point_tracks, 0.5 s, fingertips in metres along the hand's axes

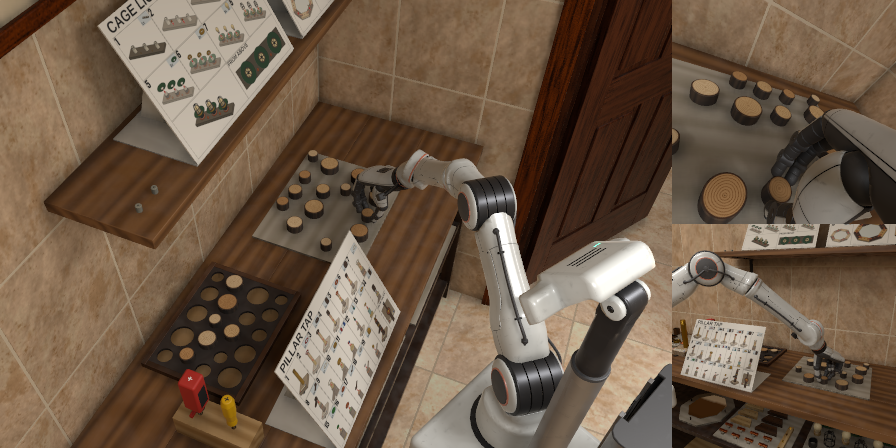R 95 -36 2033, -10 69 71, -60 -62 51, 30, tips 21 41 176, 34 93 178, 9 93 178, -14 57 91, -30 56 82. Base. Camera 1523, 1 -67 -74
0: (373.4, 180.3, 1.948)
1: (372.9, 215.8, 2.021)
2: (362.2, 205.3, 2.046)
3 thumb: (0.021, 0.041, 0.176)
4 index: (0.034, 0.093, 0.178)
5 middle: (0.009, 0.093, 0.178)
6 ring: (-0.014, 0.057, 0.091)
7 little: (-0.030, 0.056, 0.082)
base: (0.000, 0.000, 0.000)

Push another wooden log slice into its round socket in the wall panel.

0: (355.9, 173.3, 1.891)
1: (354.3, 208.4, 1.968)
2: (347.2, 200.6, 1.986)
3 thumb: (0.022, 0.052, 0.174)
4 index: (0.033, 0.087, 0.177)
5 middle: (0.009, 0.088, 0.176)
6 ring: (-0.014, 0.058, 0.083)
7 little: (-0.030, 0.058, 0.076)
